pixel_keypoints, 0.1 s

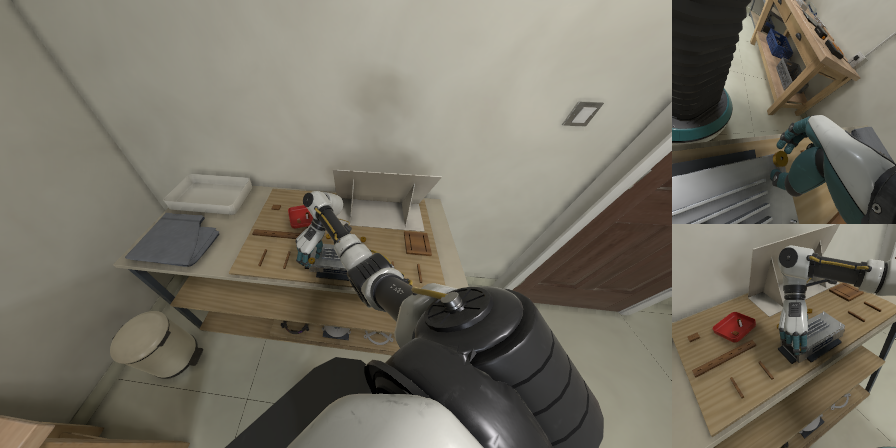R -87 131 824, 0 70 72, -73 49 -48, 31, tips 15 23 124, 24 69 125, 6 70 125, -10 41 66, -22 39 60. Base. Head -39 45. Camera 760, 0 -70 -71

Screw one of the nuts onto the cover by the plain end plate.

R473520500480547497471555504t500505500i500492500m500495500r500500499l500500500 B500500500
